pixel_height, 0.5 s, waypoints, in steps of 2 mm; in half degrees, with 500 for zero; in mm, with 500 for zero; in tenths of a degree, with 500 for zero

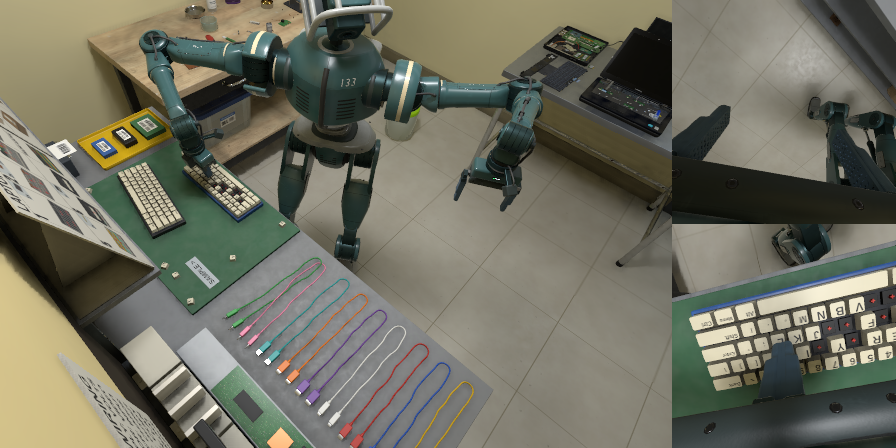R -346 965 913, 12 98 13, 73 0 -68, 0. L 432 756 668, 0 100 0, -97 0 24, 110. Base. Camera 1825, 6 80 60, 100 -8 0

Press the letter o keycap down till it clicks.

R208175423500500500501
